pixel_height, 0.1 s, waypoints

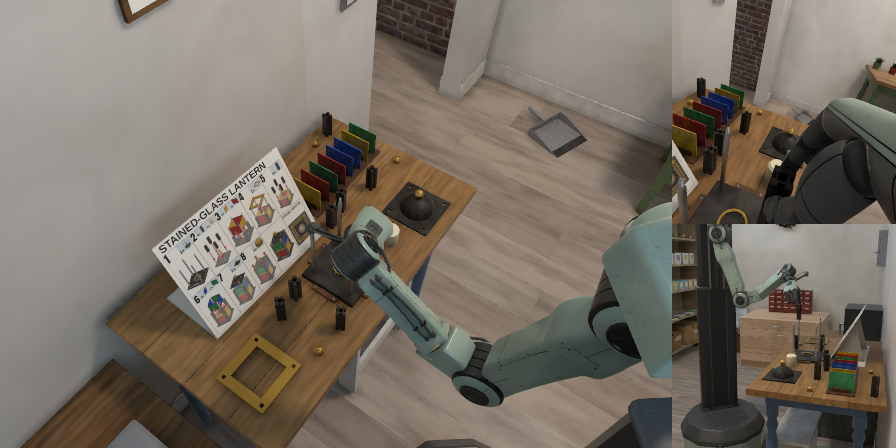R 47 1014 745, -22 92 32, 60 -13 79, 8, tips 19 37 148, 21 74 150, 8 54 76, -13 52 67. Base. Camera 1285, 0 79 61, 100 -1 0

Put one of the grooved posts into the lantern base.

R353238267500500500492t502515496i501487496m500500500r500500500 B500500500
